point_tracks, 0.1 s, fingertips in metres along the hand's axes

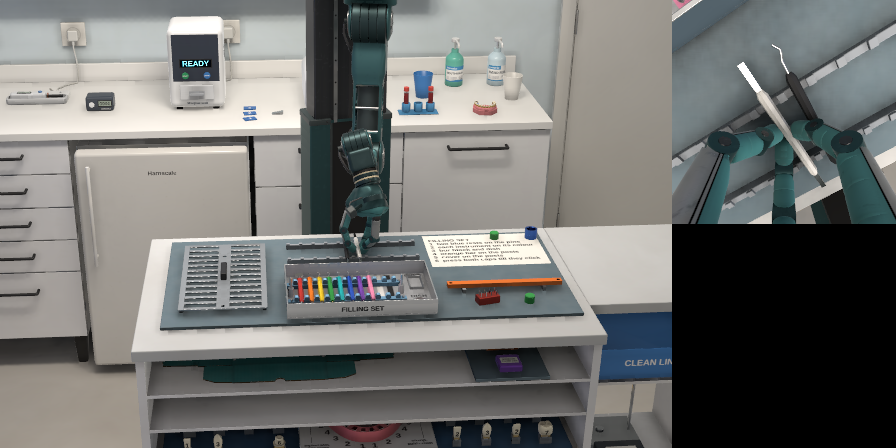R 58 53 2587, -13 91 40, -56 -40 73, 7, tips 0 -10 152, 14 8 154, -8 5 152. Base. Camera 1139, 0 -91 -41
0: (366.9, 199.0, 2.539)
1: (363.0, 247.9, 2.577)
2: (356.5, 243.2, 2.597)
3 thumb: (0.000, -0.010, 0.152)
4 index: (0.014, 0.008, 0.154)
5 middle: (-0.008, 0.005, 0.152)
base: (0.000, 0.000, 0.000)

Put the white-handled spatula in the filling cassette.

0: (366.9, 199.0, 2.539)
1: (362.2, 247.3, 2.580)
2: (357.3, 243.7, 2.594)
3 thumb: (0.000, -0.005, 0.150)
4 index: (-0.001, -0.001, 0.145)
5 middle: (-0.002, 0.002, 0.149)
